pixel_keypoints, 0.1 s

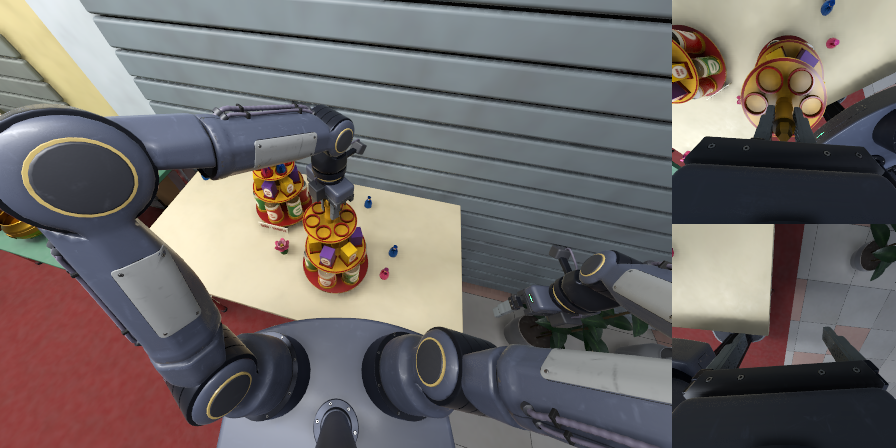R 439 208 551, 0 56 83, 100 6 -4, 110. L -15 -35 593, -1 56 83, 62 65 -43, 26. Base. Head 0 56. Camera 795, 0 -56 -83

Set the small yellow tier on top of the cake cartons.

R728609500 L498434522503491521495476516 B500500500 E500500
